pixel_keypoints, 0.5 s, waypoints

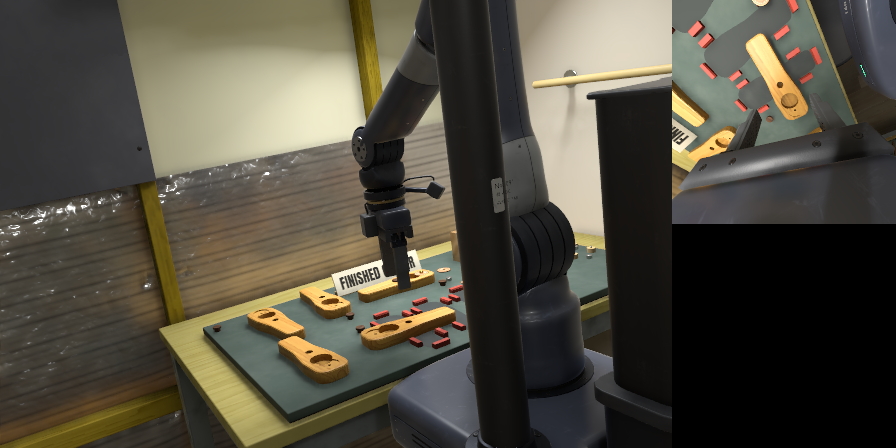R 103 87 1034, 16 97 20, 19 17 -97, 72. Base. Camera 437, -15 -97 -20

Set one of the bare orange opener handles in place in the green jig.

R535525500534616498558636502 B500499500
